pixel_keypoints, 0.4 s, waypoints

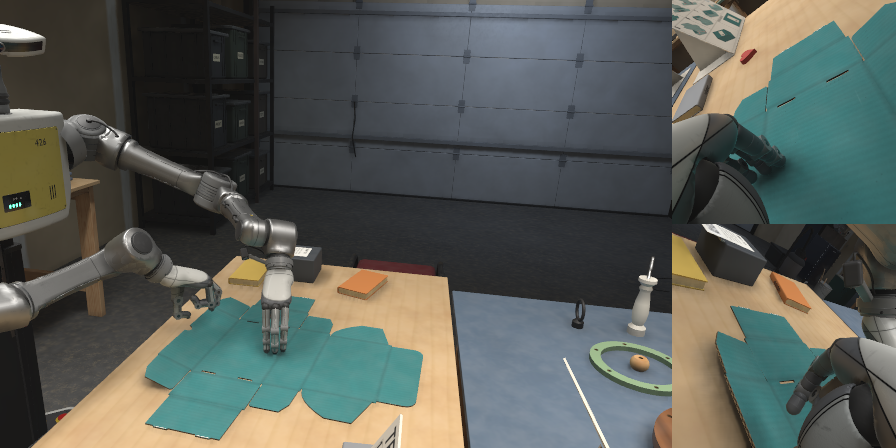R -323 211 1176, 8 92 38, 88 -24 40, 23, tips 16 25 121, 16 82 123, 7 47 80, -11 43 72. L -150 255 1163, -3 96 27, -8 -27 96, 104, tips 9 7 133, 25 -112 135, 6 -115 135, -11 -113 131. Base. Camera 601, 4 -96 -29

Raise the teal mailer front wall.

R354592483353666479375656482t499495501i500499500m500500500r500500499 L435598503435651501433688508t500499500m502501501 B500500500
